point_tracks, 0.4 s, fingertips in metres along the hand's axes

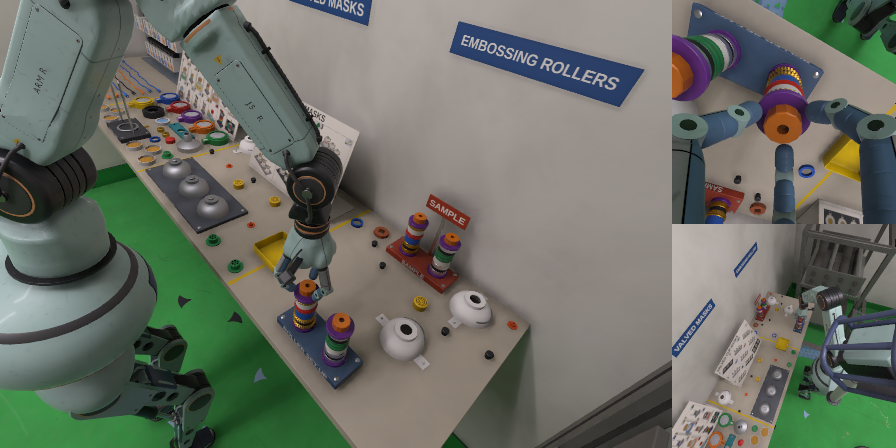R -57 121 661, -10 76 64, -63 -55 55, 43, tips 0 -30 147, 26 15 146, -25 15 146. Base. Camera 678, 11 -76 -65
0: (309.7, 239.8, 0.584)
1: (315.8, 294.1, 0.644)
2: (297.5, 273.5, 0.679)
3 thumb: (0.000, -0.030, 0.147)
4 index: (0.026, 0.015, 0.146)
5 middle: (-0.025, 0.015, 0.146)
base: (0.000, 0.000, 0.000)

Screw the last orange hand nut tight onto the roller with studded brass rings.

0: (310.0, 239.4, 0.584)
1: (320.7, 289.0, 0.654)
2: (292.4, 277.5, 0.668)
3 thumb: (0.000, -0.030, 0.146)
4 index: (0.025, 0.014, 0.146)
5 middle: (-0.026, 0.014, 0.146)
